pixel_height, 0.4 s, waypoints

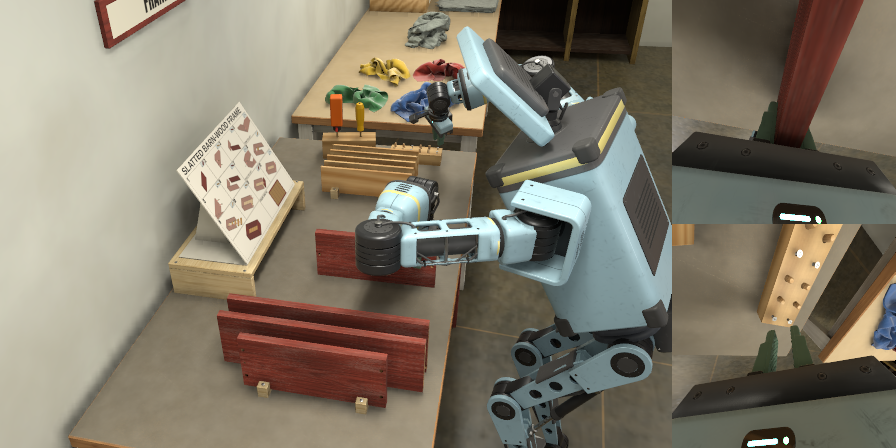R 316 1019 2070, 9 91 40, -40 -33 85, 19. L 178 1039 1403, 0 100 0, 23 0 97, 19. Base. Camera 1117, -2 55 84, 100 3 0

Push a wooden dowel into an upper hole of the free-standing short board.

R437138097499494497500 L417259078500500500481 B500500500
